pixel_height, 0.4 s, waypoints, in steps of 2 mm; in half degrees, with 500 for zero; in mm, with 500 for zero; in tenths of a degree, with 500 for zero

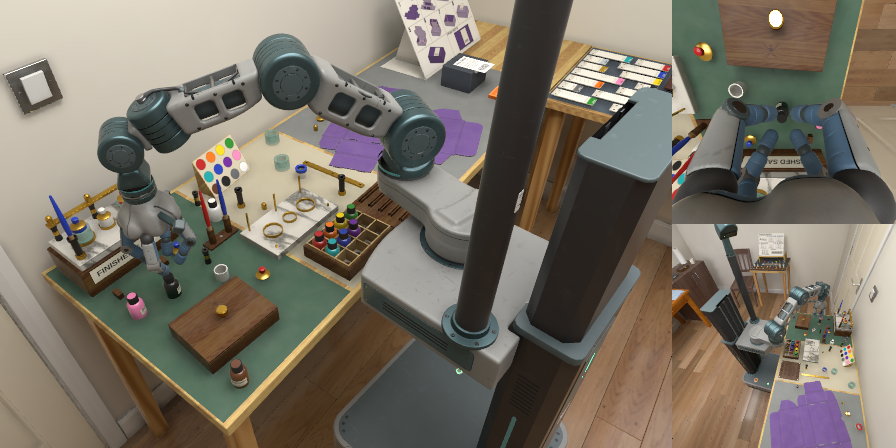R -357 706 701, 1 100 0, -99 1 -12, 31, tips 0 -25 157, 25 0 157, 0 25 157, -25 0 157. Base. Camera 1595, -2 67 74, 100 3 0

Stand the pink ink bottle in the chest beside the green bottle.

R128279431500500501500t500500500i500500500m500500500r500500500
